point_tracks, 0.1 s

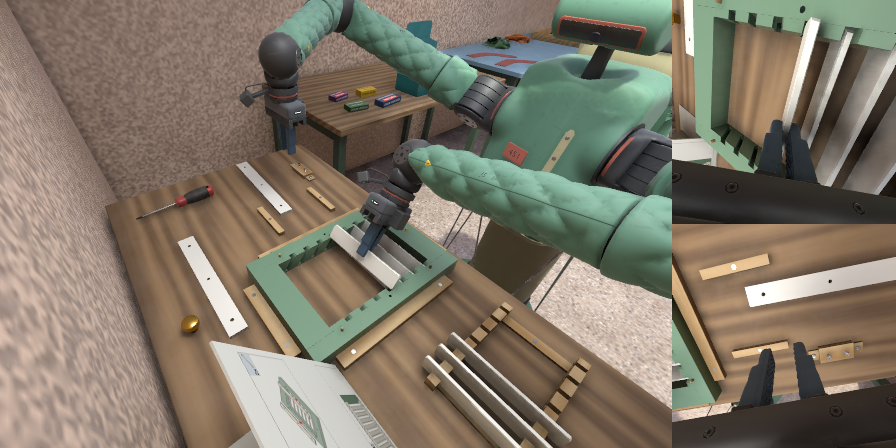R -123 -197 779, -2 75 66, -63 -53 58, 22. L 62 56 652, -45 86 25, 63 11 77, 6. Camera 532, 3 -75 -67
0: (282.9, 98.1, 0.699)
1: (291.6, 149.2, 0.766)
2: (282.8, 142.9, 0.791)
10: (391.9, 200.2, 0.622)
11: (367.3, 249.4, 0.662)
12: (360.6, 248.9, 0.642)

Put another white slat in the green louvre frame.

0: (283.0, 98.1, 0.699)
1: (291.6, 149.1, 0.767)
2: (282.9, 142.9, 0.791)
10: (391.2, 203.2, 0.623)
11: (365.1, 251.4, 0.663)
12: (359.8, 251.0, 0.647)
